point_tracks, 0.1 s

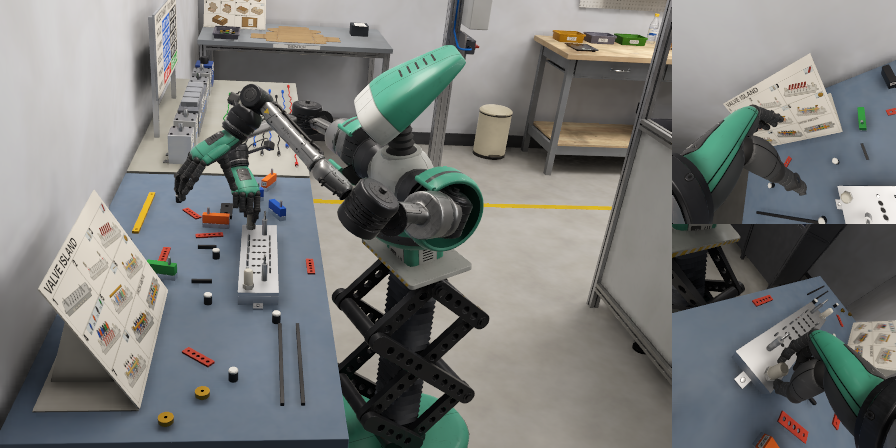R -238 -22 1896, -6 90 42, 43 41 -81, 14, tips 12 26 124, 20 65 126, 6 45 70, -10 42 62, -21 40 56. L -277 -76 1476, -7 90 44, 91 -13 40, 96, tips 15 12 123, 21 -106 124, 4 -106 125, -13 -107 122, -28 -104 102. Base. Camera 897, 7 -90 -44
0: (249.3, 174.4, 1.845)
1: (247.1, 212.5, 1.909)
2: (251.1, 217.3, 1.882)
3: (0.012, 0.026, 0.124)
4: (0.020, 0.065, 0.126)
5: (0.006, 0.045, 0.070)
6: (-0.010, 0.042, 0.062)
7: (-0.021, 0.040, 0.056)
10: (205.3, 134.7, 1.424)
11: (232.2, 184.9, 1.500)
12: (179.4, 190.8, 1.453)
13: (0.015, 0.012, 0.123)
14: (0.021, -0.106, 0.124)
15: (0.004, -0.106, 0.125)
16: (-0.013, -0.107, 0.122)
17: (-0.028, -0.104, 0.102)
base: (0.000, 0.000, 0.000)

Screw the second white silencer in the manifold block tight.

0: (249.4, 174.3, 1.845)
1: (247.6, 213.1, 1.905)
2: (250.6, 216.6, 1.886)
3: (0.001, 0.034, 0.124)
4: (0.030, 0.058, 0.125)
10: (205.4, 134.7, 1.424)
11: (232.2, 185.0, 1.500)
12: (179.3, 190.8, 1.453)
